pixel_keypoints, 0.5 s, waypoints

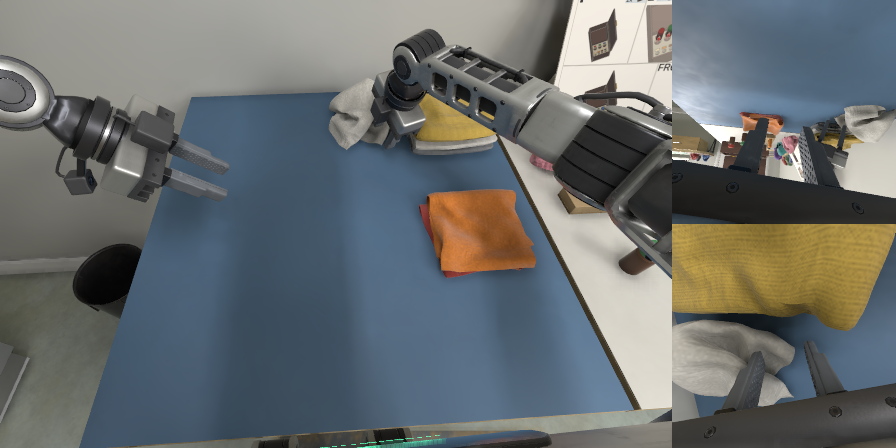R 101 -189 682, -10 26 96, 38 90 -20, 44. L -162 -61 448, 69 29 66, -9 -87 48, 34. Base. Head -5 55. Camera 545, 0 -57 -82

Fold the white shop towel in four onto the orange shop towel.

R563316522541349518553387518 L282372500 B500500500
